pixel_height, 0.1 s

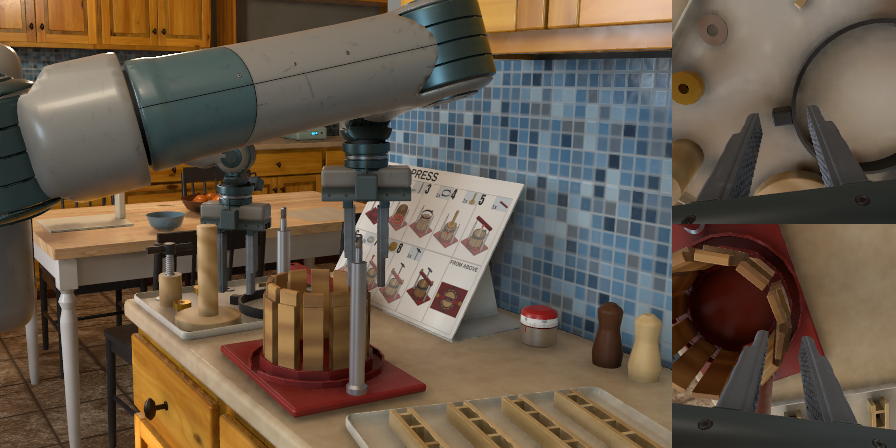R 48 291 1149, 2 100 0, 100 -2 -3, 32. L -190 404 1509, 0 100 0, 97 0 -24, 46. Base. Camera 443, 0 18 98, 100 -1 0

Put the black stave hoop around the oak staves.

R377243209500484501512 L236293024500500500500 B500500500
